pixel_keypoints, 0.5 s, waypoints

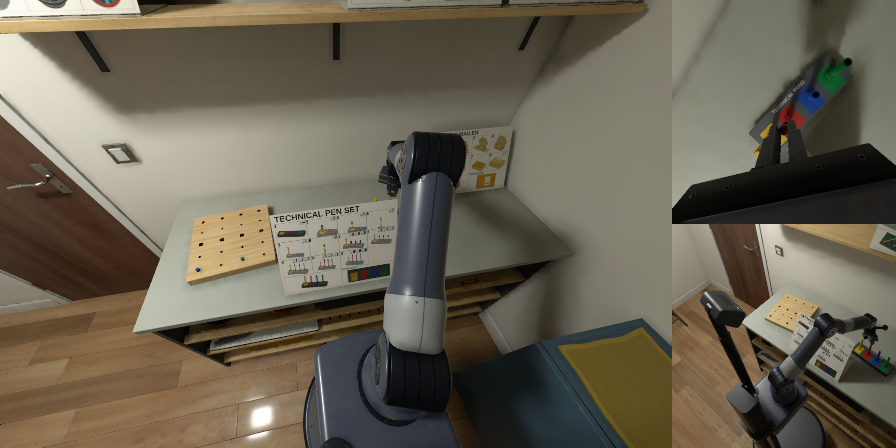R 228 -126 907, 12 45 89, 89 34 -29, 12. Base. Head -9 49. Camera 1598, 0 -65 -76

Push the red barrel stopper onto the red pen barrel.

R558424504552452502557454506 B500500500
